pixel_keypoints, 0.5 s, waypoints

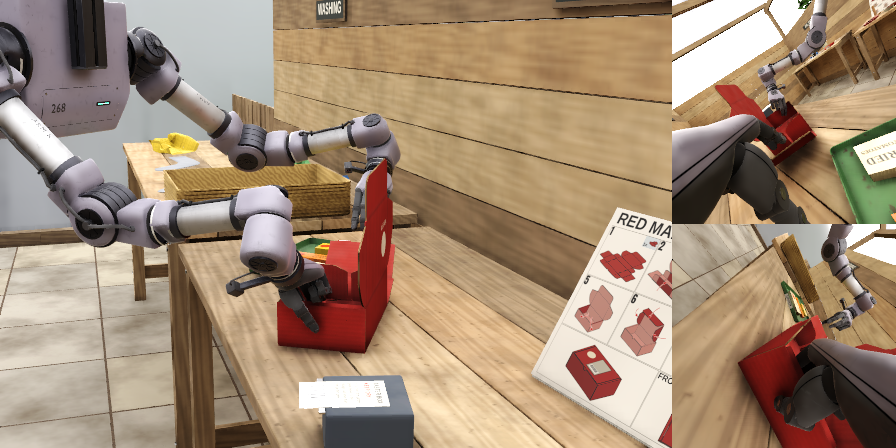R -39 173 1356, 42 86 28, -1 -31 95, 3, tips 14 40 122, 22 59 124, 5 57 123, -12 43 56, -28 40 51. L 62 7 1765, -7 99 -8, 21 9 97, 96, tips 15 12 123, 26 -104 125, 5 -106 126, -11 -40 66, -27 -37 59. Base. Camera 523, 1 -97 -23

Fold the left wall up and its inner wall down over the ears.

R446560500477652502477645498t504529484i499484493m500485492r500500501l500500500 L529476501531552508521558509t500500500i500498499m500500500r500500500l500500501 B500500500
